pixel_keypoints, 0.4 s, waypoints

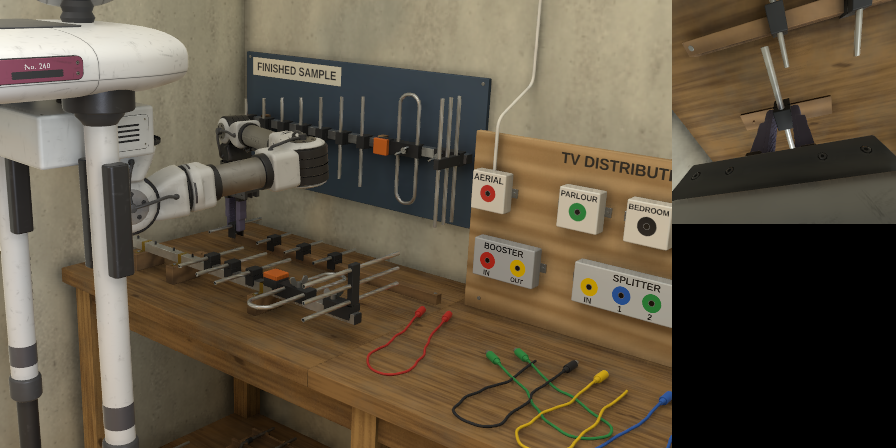R -233 1 2080, -2 96 28, 75 20 -63, 21. Base. Camera 665, 3 -96 -27

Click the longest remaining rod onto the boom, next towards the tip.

R366427437364505434370508440 B500500500
